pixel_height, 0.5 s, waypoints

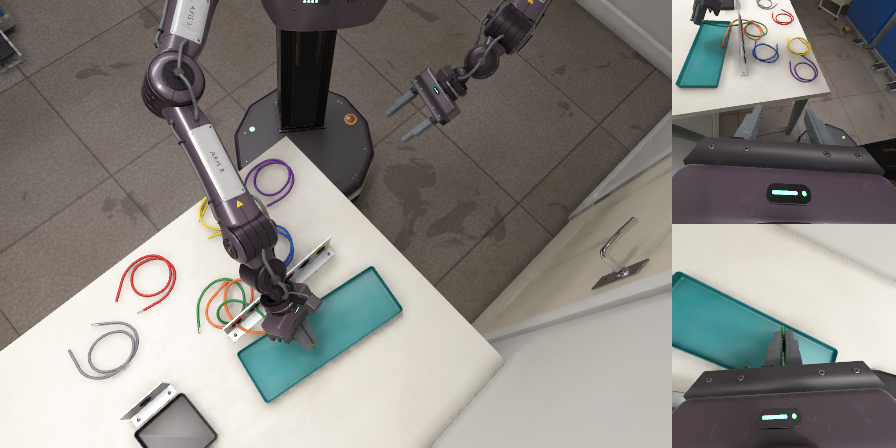R 44 1046 117, 44 75 -50, -46 -29 -84, 4. L 228 948 571, -70 61 -37, -47 0 88, 60. Camera 1136, 9 94 33, 100 -9 0

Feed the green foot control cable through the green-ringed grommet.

R321347093489482490496 L398124187
